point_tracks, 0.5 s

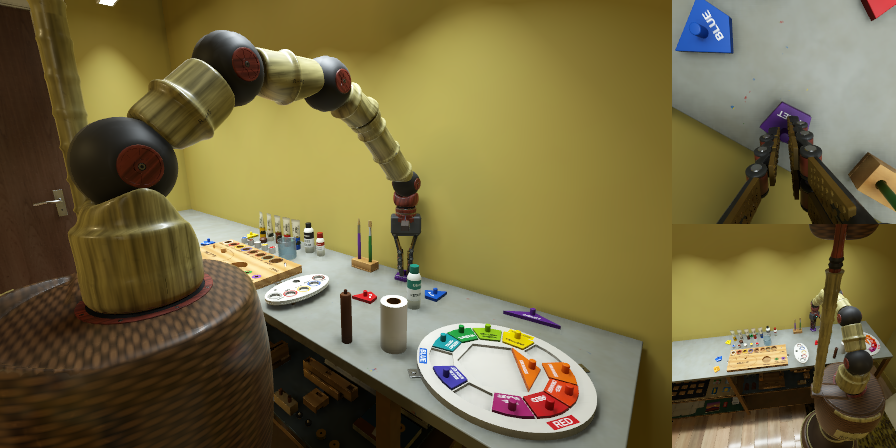R 224 145 1067, 4 97 25, -98 0 18, 9. Base. Camera 446, -3 -97 -25
0: (404.6, 232.0, 1.037)
1: (408.7, 267.7, 1.064)
2: (399.6, 267.4, 1.070)
base: (0.000, 0.000, 0.000)

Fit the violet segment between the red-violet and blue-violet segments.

0: (408.6, 206.1, 0.972)
1: (411.3, 245.1, 0.998)
2: (404.6, 244.4, 1.006)
